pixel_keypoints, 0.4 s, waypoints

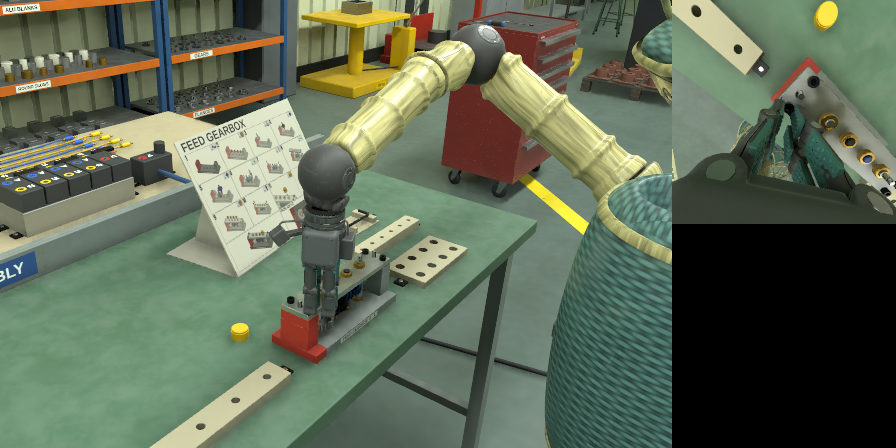R -25 130 1097, -5 90 44, 18 -42 89, 12. Base. Camera 1527, 4 -90 -44

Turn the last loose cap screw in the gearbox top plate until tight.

R480525487472623497483619479 B500500500
